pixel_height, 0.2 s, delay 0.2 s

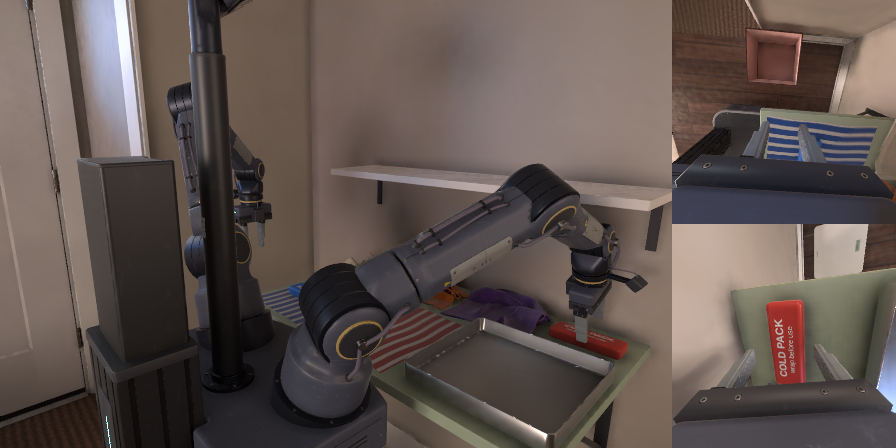R 571 434 886, 23 95 20, -72 31 -62, 84. L -251 339 1241, 0 100 0, 76 0 65, 41. Base. Camera 489, 0 22 98, 100 1 0

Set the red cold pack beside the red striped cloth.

R588329042492500509500 L253243151 B500500500
